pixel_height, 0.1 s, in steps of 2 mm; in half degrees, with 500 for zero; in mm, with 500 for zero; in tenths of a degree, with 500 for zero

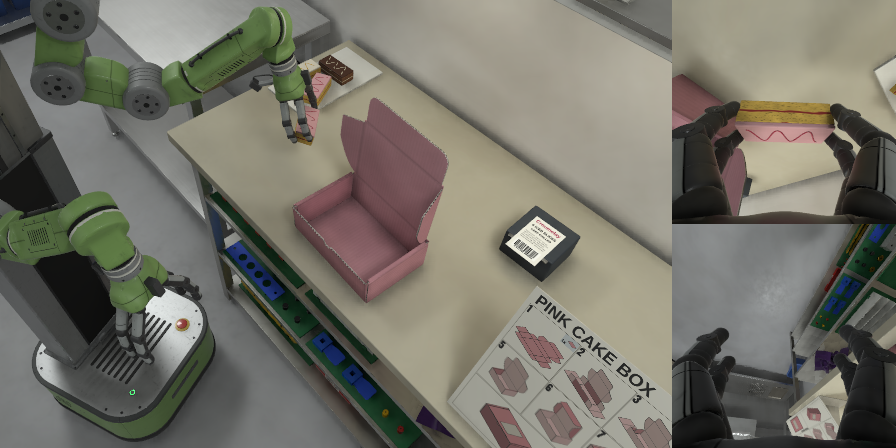R -276 911 482, 22 97 -11, 44 0 90, 120, tips 18 -68 147, 18 68 147, -18 68 147, -18 -68 147. L -55 947 1036, 26 96 -7, 9 5 100, 95, tips 18 57 147, 18 -54 146, -18 -55 147, -18 57 147. Base. Camera 1958, 2 79 61, 100 -2 0

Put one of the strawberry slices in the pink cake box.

R164321524500500500501t500500500i500500500m500500500r500500500 L300140505499516502485t500491501i500514501m500512501r500489501 B500500500
